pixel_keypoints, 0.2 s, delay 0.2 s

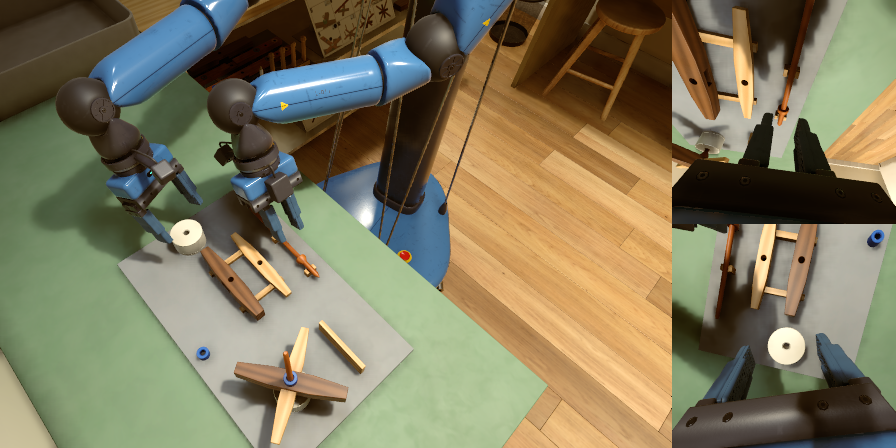R -266 -13 751, 28 64 72, -42 75 -51, 76. L -83 6 754, 26 76 60, 73 -56 39, 28. Base. Camera 724, 4 -54 -84

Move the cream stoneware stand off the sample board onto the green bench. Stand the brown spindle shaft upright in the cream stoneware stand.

R304421523 L427427522 B500500500
